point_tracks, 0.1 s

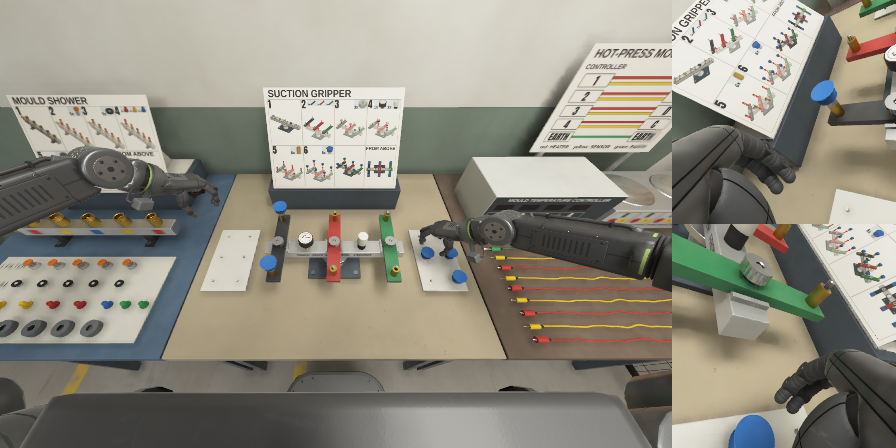R 286 67 664, 0 61 79, -70 -56 43, 49, tips 13 8 105, 20 70 105, 5 70 105, -9 34 55, -18 33 50. L -331 -42 563, 0 61 79, -64 61 -47, 40, tips 13 -13 105, 20 -66 106, 5 -66 106, -8 -33 56, -18 -33 50. Base. Head 0 52. Camera 641, 0 -61 -79
0: (447.9, 220.6, 0.569)
1: (442.2, 252.9, 0.649)
2: (421.4, 238.7, 0.679)
3: (0.013, 0.008, 0.105)
4: (0.020, 0.070, 0.105)
5: (0.005, 0.070, 0.105)
6: (-0.009, 0.034, 0.055)
7: (-0.018, 0.033, 0.050)
10: (176.8, 167.8, 0.468)
11: (192.2, 213.3, 0.549)
12: (214.2, 199.6, 0.577)
13: (0.013, -0.013, 0.105)
14: (0.020, -0.066, 0.106)
15: (0.005, -0.066, 0.106)
16: (-0.008, -0.033, 0.056)
17: (-0.018, -0.033, 0.050)
base: (0.000, 0.000, 0.000)
head: (-0.002, 0.909)

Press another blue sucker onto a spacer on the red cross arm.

0: (447.2, 220.6, 0.569)
1: (441.6, 252.8, 0.649)
2: (420.9, 238.7, 0.679)
3: (0.013, 0.009, 0.105)
5: (0.005, 0.071, 0.105)
7: (-0.018, 0.033, 0.049)
10: (176.9, 167.8, 0.468)
11: (192.3, 213.3, 0.549)
12: (214.3, 199.5, 0.577)
13: (0.013, -0.012, 0.104)
16: (-0.008, -0.034, 0.055)
17: (-0.017, -0.033, 0.049)
head: (0.001, 0.907)
